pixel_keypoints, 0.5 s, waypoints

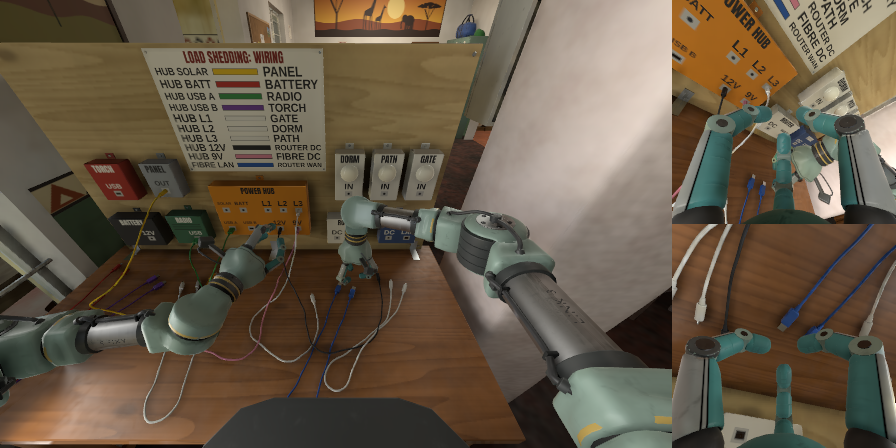R 54 162 696, 1 81 59, -98 -11 17, 34, tips 0 -25 132, 22 12 133, -22 12 133. L -160 29 553, 30 -57 77, 16 -76 -63, 33, tips 0 24 147, 21 -12 146, -21 -12 146. Base. Head 0 36. Camera 609, 0 -81 -59

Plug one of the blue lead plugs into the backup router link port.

R514539523520583520506578523t500500500i500500500m500500500 L404569500434502495435529504t500500500i501499500m499500500 B500500500
